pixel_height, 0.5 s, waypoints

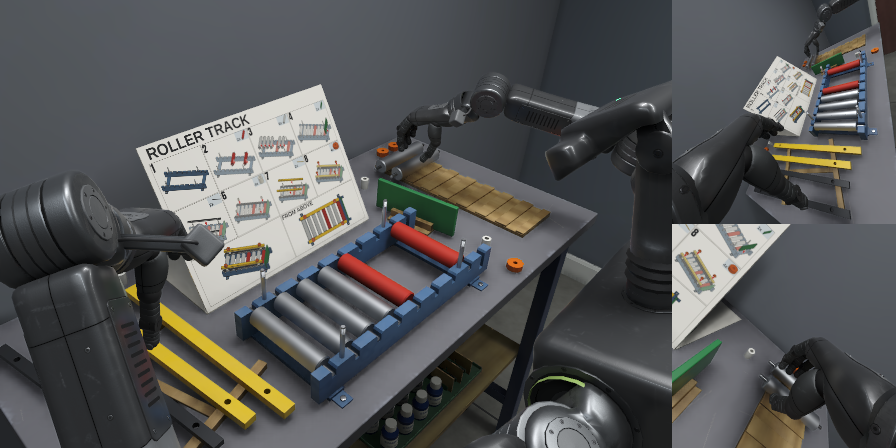R 189 593 1166, -20 97 14, -81 -24 54, 39, tips 15 20 124, 21 74 126, 4 73 125, -13 74 122, -27 75 109. L -171 409 465, 1 99 17, -8 17 -98, 96, tips 15 12 123, 21 -106 124, 4 -106 125, -13 -107 122, -28 -104 102. Base. Camera 693, 1 56 83, 100 -2 0

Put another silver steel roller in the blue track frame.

R417148065501521502501t500499500i500501499m500500500r500500500l500500500 L167290284 B500500500
